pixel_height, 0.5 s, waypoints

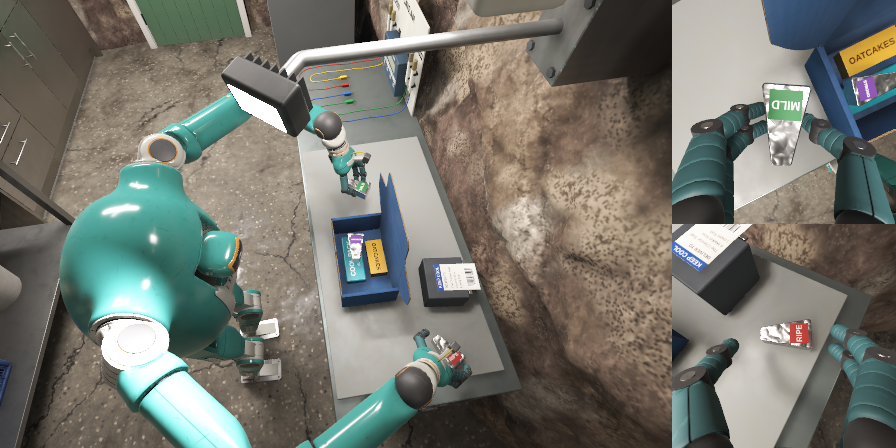R 233 906 170, 48 77 41, 65 0 -76, 102, tips 0 -60 146, 12 59 147, -12 59 146. L 33 869 650, 32 94 -13, -37 0 -93, 34, tips 0 26 145, 12 -26 146, -12 -23 146. Base. Camera 1005, -3 86 51, 100 3 0

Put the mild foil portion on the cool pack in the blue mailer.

R443352098500500500501t500500500i500500500m500500501 L355232147499505501485t500492498i500507498m500505499 B500500500
